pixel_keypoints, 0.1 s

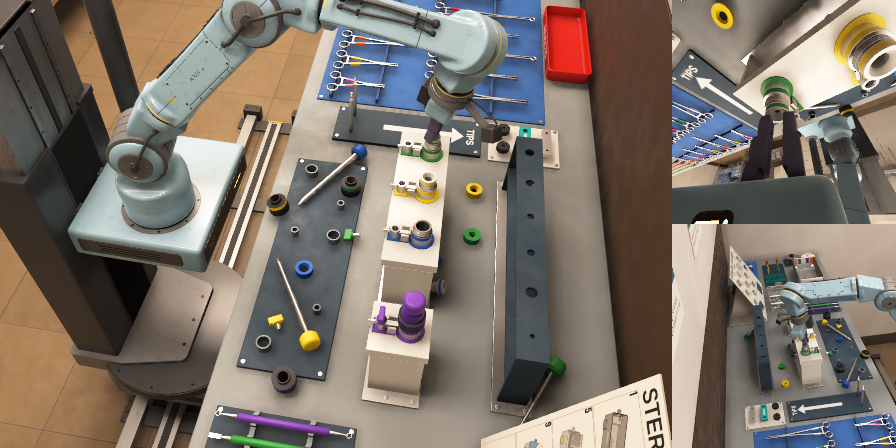R 161 -153 1087, -17 53 83, -54 65 -53, 12. Base. Camera 917, 0 -63 -77

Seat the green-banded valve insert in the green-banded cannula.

R618285499598352499590370498 B500500500
